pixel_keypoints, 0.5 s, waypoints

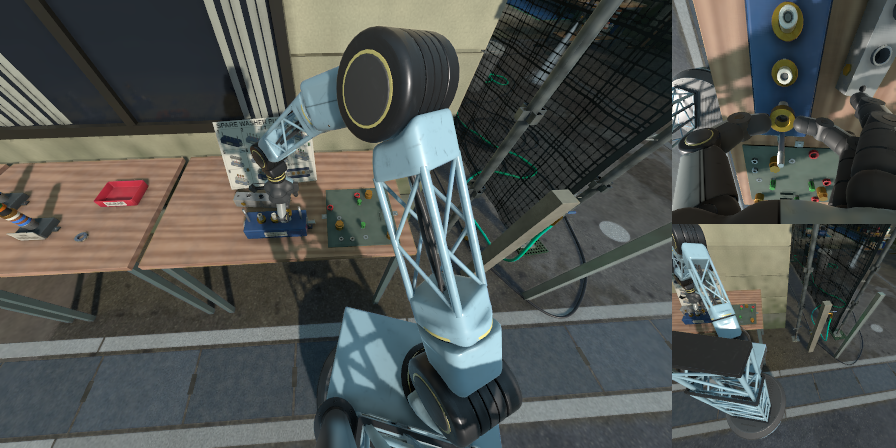R -194 -49 883, 0 58 81, -6 -81 58, 27, tips 0 -28 159, 30 94 176, 0 22 160, -30 98 176. Base. Camera 1626, 0 -57 -82

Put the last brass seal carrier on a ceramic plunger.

R446457531452492533452482522t500511495i500500500m500484493r500500500
